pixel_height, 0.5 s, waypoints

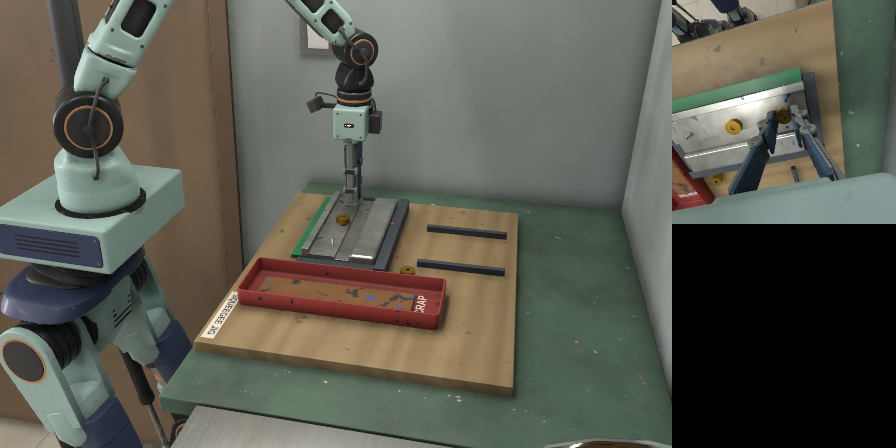R 33 568 1290, 0 100 1, 21 -1 98, 23. Base. Camera 644, 0 44 90, 100 0 0

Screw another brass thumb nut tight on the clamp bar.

R352192076500635501492 B499500500
